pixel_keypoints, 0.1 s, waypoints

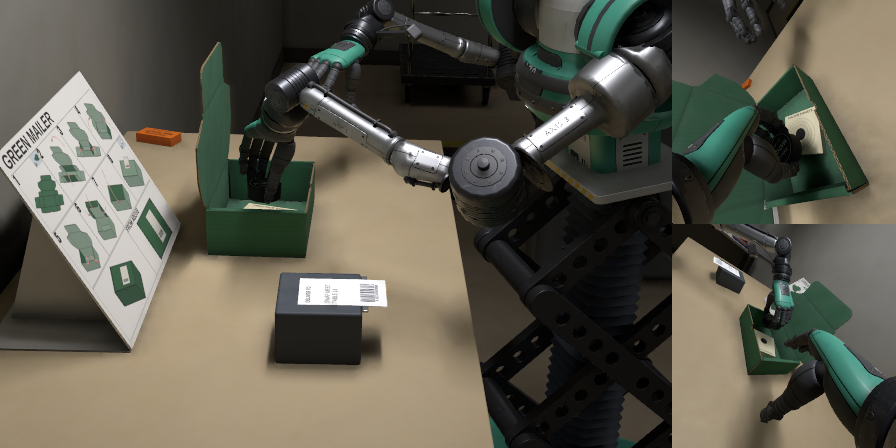R -8 -204 1818, -21 97 9, -51 -3 -86, 96, tips 16 -16 122, 21 105 124, 4 110 124, -12 110 120, -27 105 102. L -110 -59 1626, -25 90 35, 11 39 -92, 47, tips 15 -16 124, 21 -77 126, 4 -78 125, -12 -72 121, -27 -73 109. Base. Camera 1446, 2 -92 -39

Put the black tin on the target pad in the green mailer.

R508232499510336500478324500t500500500i500505497m500500500r500500500l499502499 L449356516433467520432449512t501479496i500514497m500508498r500502500l500500500 B500500500
